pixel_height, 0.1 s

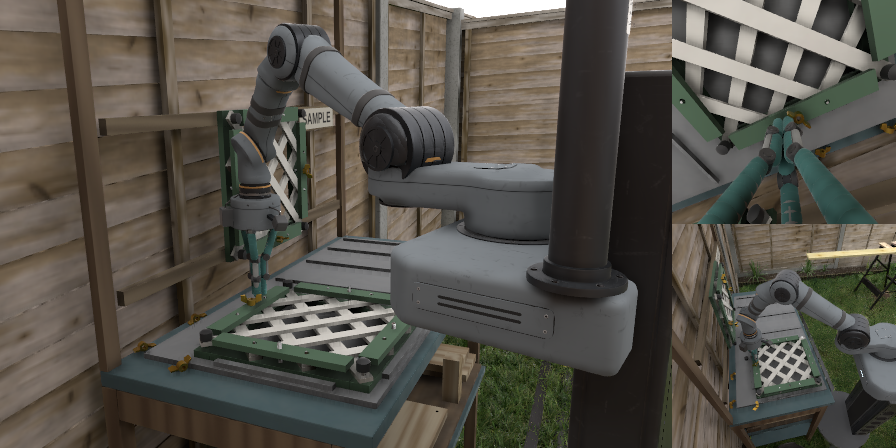R -167 397 1131, -1 100 0, -14 0 -99, 2. Base. Camera 476, 0 22 98, 100 1 0

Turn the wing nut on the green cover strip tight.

R260293079499482499498 B500500500
